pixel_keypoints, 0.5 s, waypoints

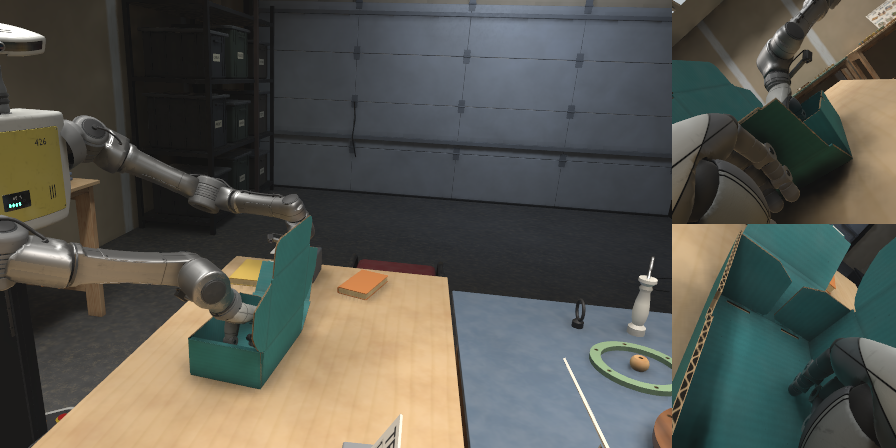R -185 283 1076, 3 97 25, 61 -22 76, 75, tips 8 -12 132, 16 111 134, 6 47 81, -11 44 72. L -145 175 1337, -9 96 -26, 5 27 96, 24, tips 15 -31 134, 24 -71 136, 6 -71 135, -11 -71 131. Base. Camera 601, 4 -96 -29

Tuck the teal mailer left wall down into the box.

R410625505399713509425692497t501507502i502488503m500500499r500500500 L442522461437590451435584451t500501500i500500500m500500500r500499500
